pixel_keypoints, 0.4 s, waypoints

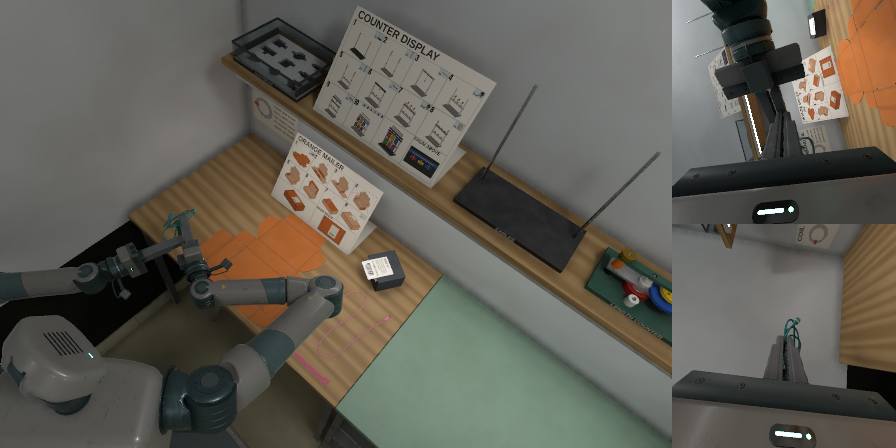R -467 -8 1368, -38 -78 49, -11 57 82, 5. L -472 51 1341, 85 -40 35, -15 45 88, 2. Base. Camera 2308, 11 -56 -82

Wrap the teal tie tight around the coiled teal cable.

R357542500348492503349497497 L299533481344520482340508484 B500500500
